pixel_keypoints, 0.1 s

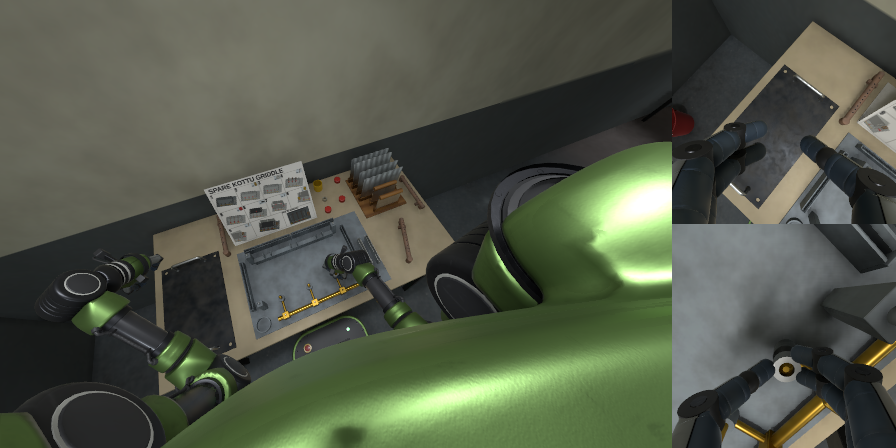R -2 211 968, -1 48 88, 93 33 -17, 15, tips 0 -17 145, 12 15 146, -12 17 146. L -556 147 657, -40 27 87, 53 -71 46, 30, tips 0 24 146, 12 -23 147, -12 -23 147. Base. Camera 1003, 0 -48 -88

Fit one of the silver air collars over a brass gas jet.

R499560513497571510500573513t500509497i500493498m500492497 L295567500320561503302585497t500500500i500500499m500500499 B500500500
